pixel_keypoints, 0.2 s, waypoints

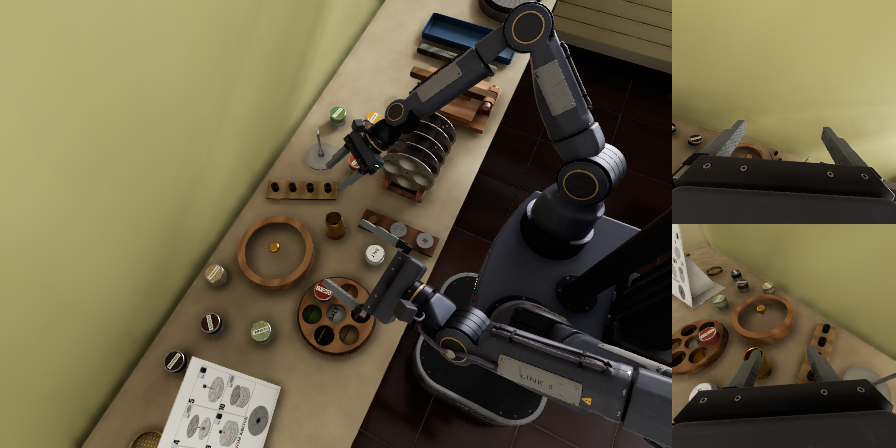R 2 -127 1143, -71 58 41, -41 -81 42, 65. L 22 54 750, -77 -51 39, 52 -85 -9, 110. Base. Camera 1138, -6 -43 -90

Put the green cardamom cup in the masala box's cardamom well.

R536355521508416521495380521 L570606500532498500492593500 B500500500
